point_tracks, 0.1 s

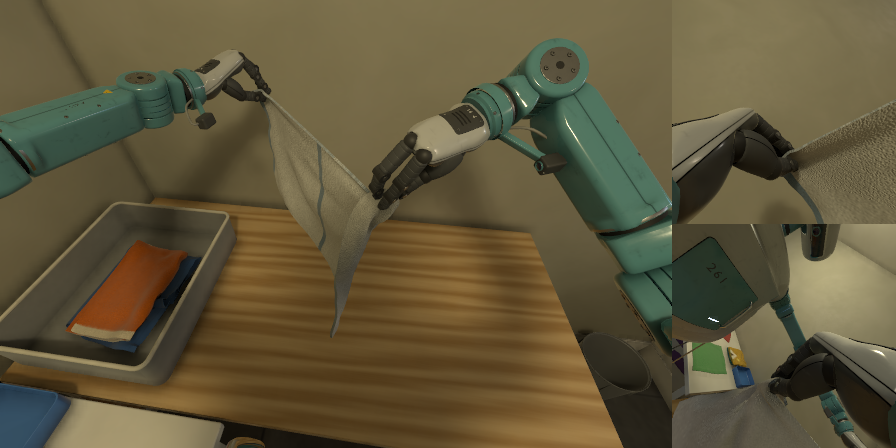R 64 -35 376, -56 60 57, -69 3 -72, 0, tips 16 39 125, 22 51 126, 5 49 125. L -154 -276 614, 51 6 86, -33 94 12, 0, tips 15 -36 125, 22 -51 126, 5 -48 125. Base. Head 6 46. Camera 769, 0 -70 -72
0: (461.2, 120.7, 0.308)
1: (389.9, 196.2, 0.384)
2: (380.9, 195.6, 0.369)
3: (0.016, 0.039, 0.125)
4: (0.022, 0.051, 0.126)
5: (0.005, 0.049, 0.125)
10: (211.0, 58.8, 0.511)
11: (259.7, 94.8, 0.615)
12: (262.5, 85.3, 0.613)
13: (0.015, -0.036, 0.125)
14: (0.022, -0.051, 0.126)
15: (0.005, -0.048, 0.125)
base: (0.000, 0.000, 0.000)
head: (0.101, 0.800)

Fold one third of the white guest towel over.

0: (461.3, 120.5, 0.308)
1: (390.0, 196.1, 0.383)
2: (381.0, 195.5, 0.369)
3: (0.019, 0.071, 0.111)
4: (0.019, 0.030, 0.116)
5: (0.005, 0.041, 0.120)
10: (210.7, 58.6, 0.511)
11: (259.4, 94.6, 0.615)
12: (262.3, 85.1, 0.612)
13: (0.019, -0.069, 0.110)
14: (0.018, -0.029, 0.115)
15: (0.005, -0.039, 0.120)
head: (0.100, 0.799)
